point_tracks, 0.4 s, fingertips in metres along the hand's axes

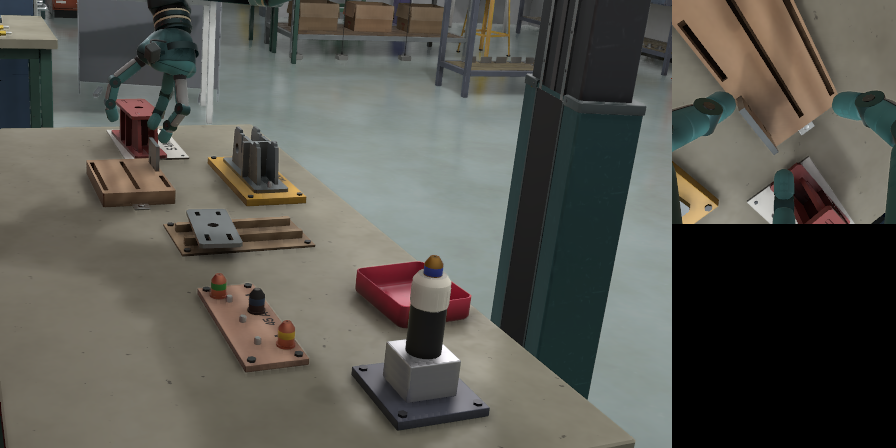R -312 -165 1485, -37 91 20, -75 -42 52, 84, tips 0 -50 152, 43 25 152, -44 25 153. Base. Camera 461, 8 -94 -33
0: (168.4, 52.1, 1.462)
1: (164.2, 133.5, 1.458)
2: (123.4, 110.3, 1.512)
3 thumb: (0.000, -0.050, 0.152)
4 index: (0.043, 0.025, 0.152)
5 middle: (-0.044, 0.025, 0.153)
base: (0.000, 0.000, 0.000)

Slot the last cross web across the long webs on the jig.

0: (166.9, 55.3, 1.463)
1: (162.3, 136.6, 1.460)
2: (121.5, 113.2, 1.513)
5 middle: (-0.044, 0.026, 0.153)
